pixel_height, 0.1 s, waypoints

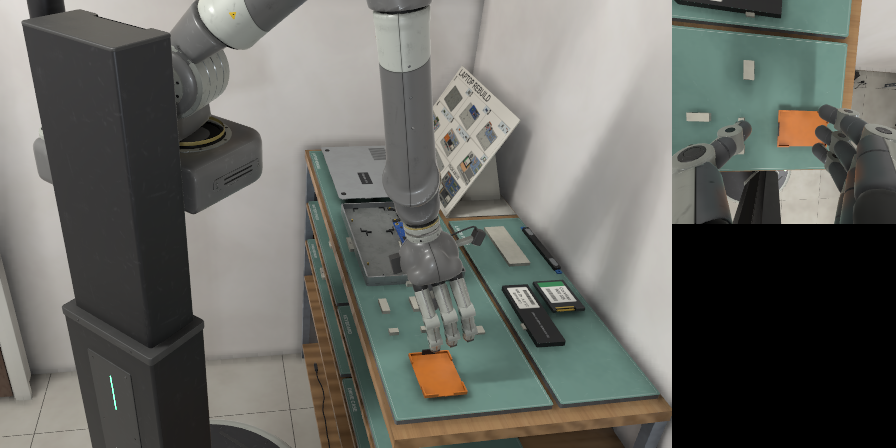R 221 731 919, 28 96 -4, 16 -9 -98, 87, tips 0 -57 176, 30 54 178, 0 54 178, -30 54 178. Base. Camera 837, 2 51 86, 100 -5 0

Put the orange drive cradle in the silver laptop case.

R436338097499500503506t500497499i500504500m500504500r500504500 B500500501
